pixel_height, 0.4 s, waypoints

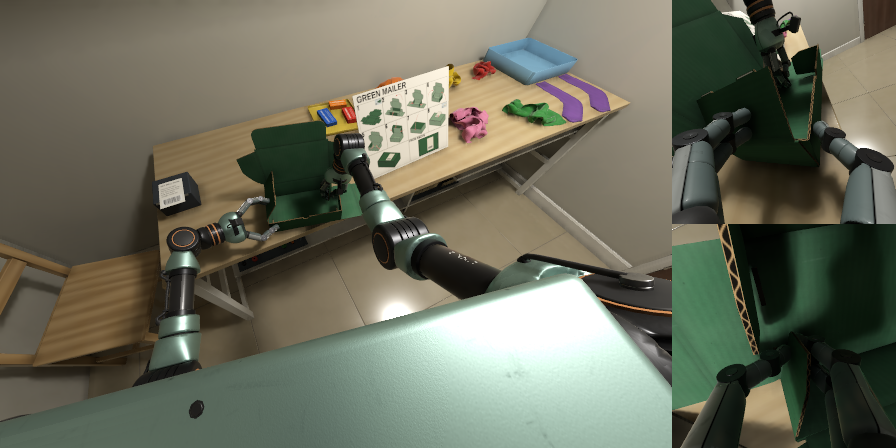R -15 652 533, -22 97 6, -97 -21 -9, 0, tips 0 0 141, 12 15 148, -12 11 147. L -208 590 397, 73 33 60, 38 53 -76, 68, tips 0 41 145, 12 -44 147, -12 -44 146. Base. Camera 671, 0 85 53, 100 0 0

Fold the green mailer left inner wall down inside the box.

R331196004499500498500t500516491i500474489m500478490 L270213078492502507478t500492499i500509499m500510500 B500500500
